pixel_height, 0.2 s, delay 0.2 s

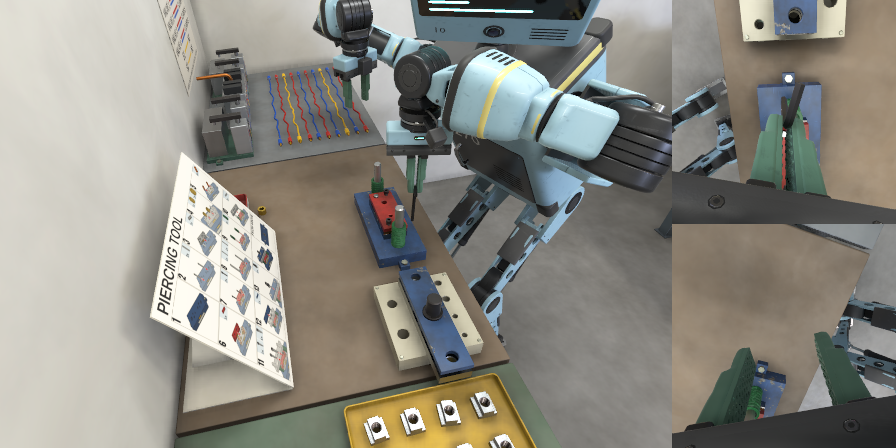R 25 466 1032, 0 100 -1, 75 0 66, 50. L 119 460 623, -1 100 -10, -100 0 8, 5. Camera 681, -5 66 75, 100 7 0

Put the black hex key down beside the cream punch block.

R356098216 L440226178499499500495
